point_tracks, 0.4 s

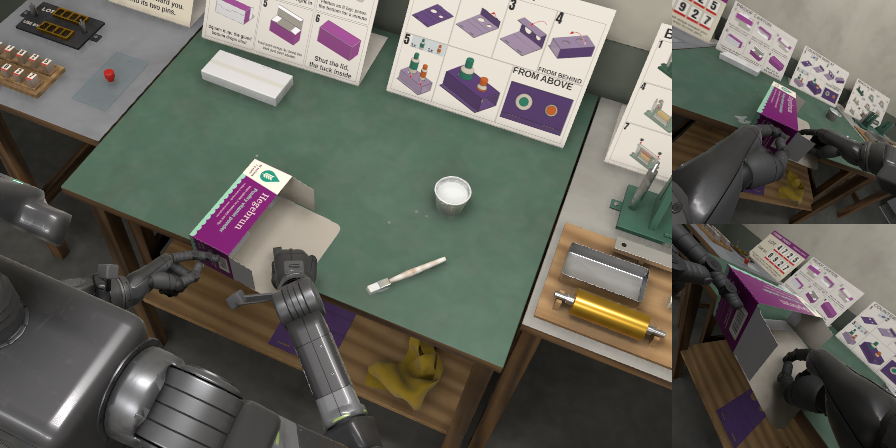R -98 114 1379, -9 41 91, -5 -91 41, 0, tips 32 78 95, 29 110 121, 5 40 64, -10 38 59, -22 37 54. L -237 118 1292, 88 39 28, -14 77 -63, 0, tips 33 -78 94, 28 -109 121, 6 -40 64, -10 -38 58, -22 -37 54. Base. Camera 1976, 1 -59 -81
0: (285.4, 260.0, 1.270)
1: (284.0, 287.8, 1.375)
2: (283.8, 277.9, 1.383)
3: (0.032, 0.078, 0.095)
4: (0.029, 0.110, 0.121)
5: (0.005, 0.040, 0.064)
6: (-0.010, 0.038, 0.059)
7: (-0.022, 0.037, 0.054)
10: (139.1, 263.7, 1.257)
11: (201.5, 293.4, 1.285)
12: (204.3, 284.2, 1.298)
13: (0.033, -0.078, 0.094)
14: (0.028, -0.109, 0.121)
15: (0.006, -0.040, 0.064)
16: (-0.010, -0.038, 0.058)
17: (-0.022, -0.037, 0.054)
base: (0.000, 0.000, 0.000)

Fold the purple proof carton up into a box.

0: (285.3, 260.6, 1.274)
1: (284.0, 289.3, 1.378)
2: (283.7, 279.5, 1.386)
3: (0.033, 0.078, 0.095)
4: (0.029, 0.104, 0.123)
10: (140.6, 261.5, 1.256)
11: (202.7, 291.9, 1.285)
12: (205.5, 282.8, 1.298)
14: (0.029, -0.110, 0.121)
16: (-0.010, -0.037, 0.059)
